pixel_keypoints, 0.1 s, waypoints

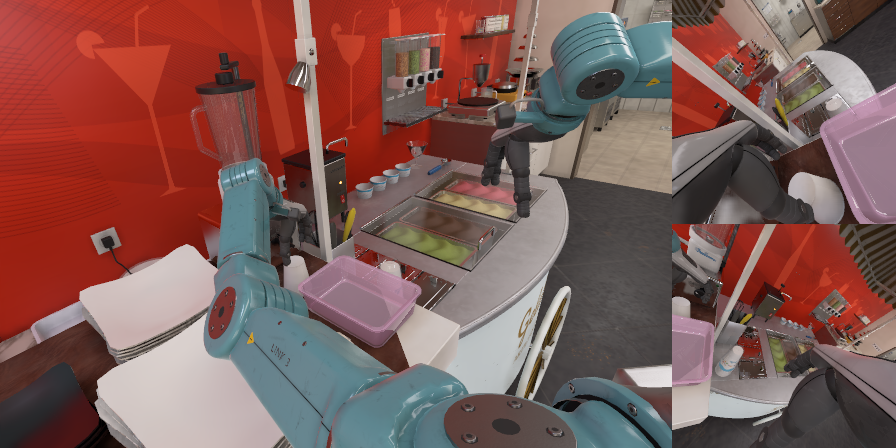R 261 -49 568, 7 88 48, -4 -48 88, 96, tips 15 -12 123, 21 106 124, 4 106 125. L -85 52 795, 7 87 48, -37 47 -80, 75, tips 15 -2 125, 21 -92 125, 4 -92 125. Camera 521, -7 -88 -48

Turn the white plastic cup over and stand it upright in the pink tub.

R679334500 L452460498450552502468520495t500500500i500500500m500500500
